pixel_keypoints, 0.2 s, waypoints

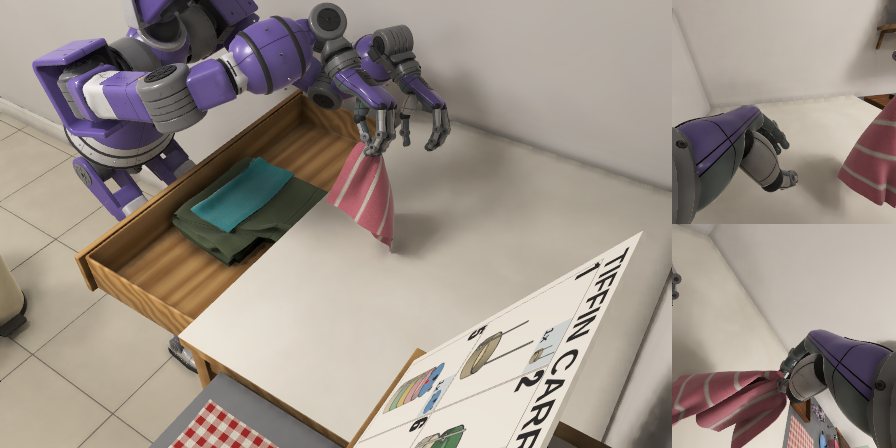R 62 -137 1126, -8 95 31, 85 23 -47, 0, tips 17 46 121, 21 60 125, 3 59 124, -13 55 122. L 171 -170 1312, -16 97 18, -86 -22 45, 35, tips 15 -22 124, 21 -72 125, 4 -71 125, -13 -72 122. Base. Camera 1744, -3 -73 -68

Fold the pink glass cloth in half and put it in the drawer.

R527296490512397480521401480t502519490i500484494m501493497r500500500 L581317506552397492582406489t500508500i500492500m500492500r500492500 B500500500
